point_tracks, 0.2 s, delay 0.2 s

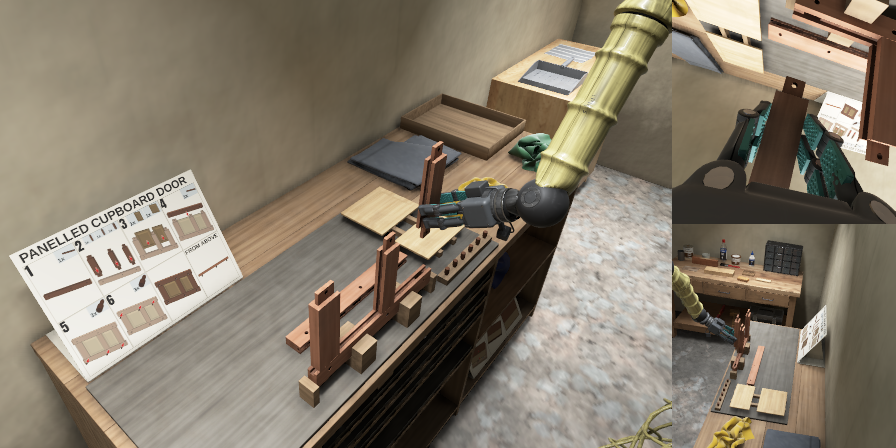R 211 -29 1076, -65 4 76, -66 46 -59, 45. Base. Camera 918, 0 -79 -61
0: (485.9, 205.8, 0.985)
1: (444.0, 202.5, 1.095)
2: (427.2, 216.3, 1.057)
base: (0.000, 0.000, 0.000)

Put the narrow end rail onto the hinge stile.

0: (478.8, 238.1, 1.037)
1: (438.2, 233.4, 1.144)
2: (424.6, 245.2, 1.111)
